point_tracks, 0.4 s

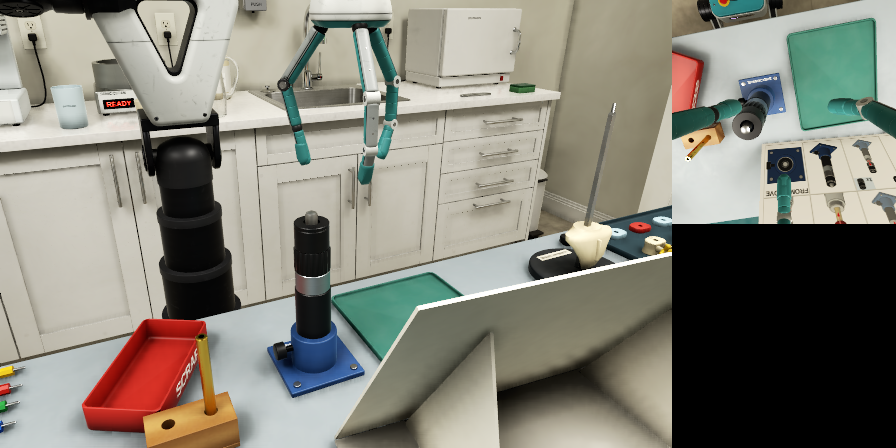R 16 -76 574, 0 92 40, 97 10 -24, 97, tips 0 -54 200, 48 28 200, -48 28 200. Base. Camera 432, 0 -92 -40
0: (349.4, 49.1, 0.525)
1: (301.0, 154.3, 0.588)
2: (398.7, 161.2, 0.559)
3: (0.000, -0.054, 0.200)
4: (0.048, 0.028, 0.200)
5: (-0.048, 0.028, 0.200)
base: (0.000, 0.000, 0.000)

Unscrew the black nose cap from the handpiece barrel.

0: (305.5, 125.7, 0.528)
1: (279.8, 220.7, 0.595)
2: (338.2, 234.4, 0.558)
3: (0.000, -0.034, 0.200)
4: (0.031, 0.018, 0.200)
5: (-0.032, 0.018, 0.200)
